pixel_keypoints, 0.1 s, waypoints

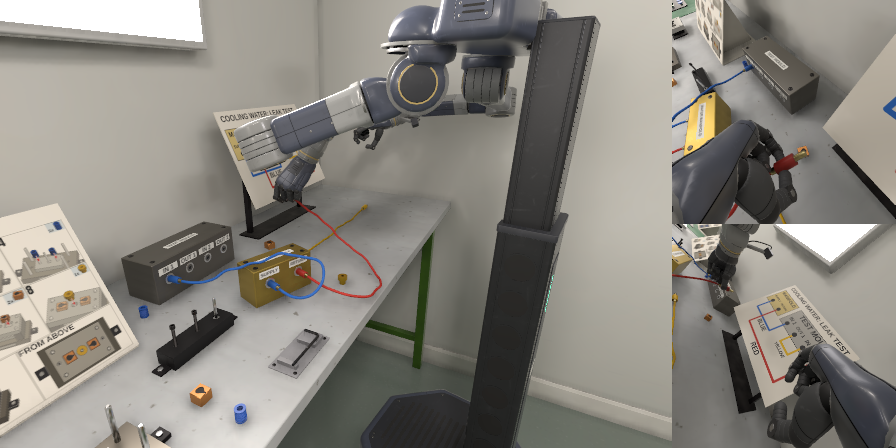R 92 -282 1375, -49 81 33, -80 -27 -54, 16, tips 17 25 107, 17 69 108, 6 44 74, -10 40 66, -22 39 60. L -137 -71 1079, -11 65 75, 63 -53 56, 1, tips 18 -35 105, 19 -57 108, 6 -45 63, -10 -44 56, -22 -42 51. Base. Camera 1324, 0 -93 -36

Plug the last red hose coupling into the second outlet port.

R541340500529387502519380498t500500500i500501500m500500500r500500500l501500499 L420430425428478429425482433t501491496i502512493m500499499r500500499l500499499 B500500499
